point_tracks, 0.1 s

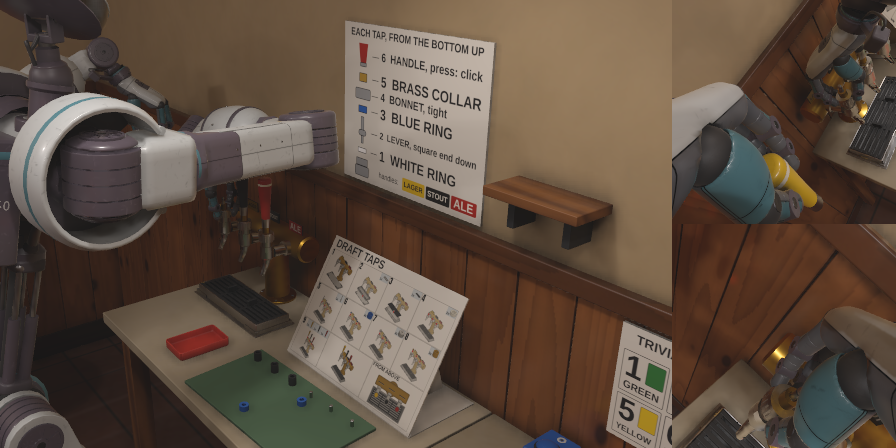R -297 -36 2016, -3 94 33, 61 -25 76, 27, tips 21 32 153, 34 81 154, 8 79 153. L -507 -237 2072, 0 93 37, -100 1 -4, 20, tips 22 -35 153, 34 -75 155, 9 -74 154. Camera 947, 0 -93 -37
0: (222.7, 165.8, 1.976)
1: (217.3, 211.4, 1.998)
2: (230.0, 207.3, 2.034)
3: (0.021, 0.032, 0.153)
4: (0.034, 0.081, 0.154)
5: (0.008, 0.079, 0.153)
10: (146.2, 93.2, 2.027)
11: (142.8, 136.7, 2.071)
12: (157.4, 136.6, 2.073)
13: (0.022, -0.035, 0.153)
14: (0.034, -0.075, 0.155)
15: (0.009, -0.074, 0.154)

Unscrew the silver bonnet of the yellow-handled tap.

0: (222.8, 165.7, 1.976)
1: (219.4, 210.7, 2.003)
2: (228.1, 207.8, 2.028)
3: (0.023, 0.053, 0.147)
4: (0.032, 0.070, 0.151)
5: (0.008, 0.071, 0.150)
10: (146.3, 93.1, 2.027)
11: (145.6, 136.6, 2.071)
12: (154.7, 136.6, 2.072)
13: (0.026, -0.058, 0.146)
14: (0.031, -0.060, 0.150)
15: (0.008, -0.064, 0.150)
